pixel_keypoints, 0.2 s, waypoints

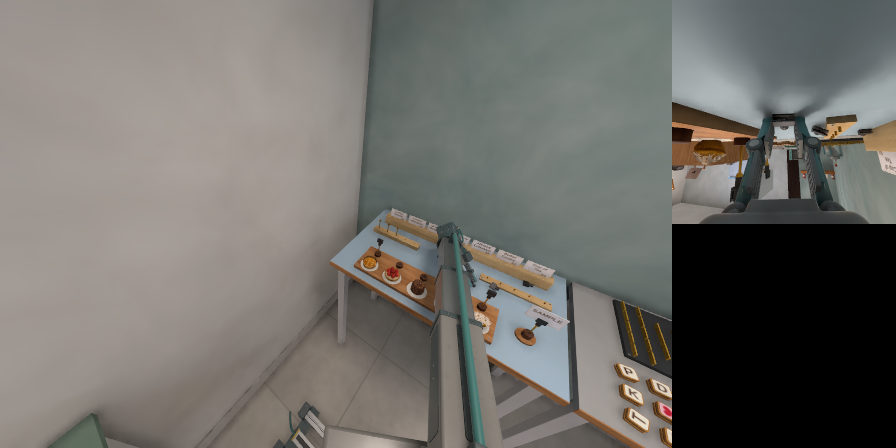R 567 240 946, 42 91 -1, 81 -37 46, 25. Base. Camera 795, 0 -78 -62

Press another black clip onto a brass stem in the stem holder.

R618537495629578501632574489 B500500500
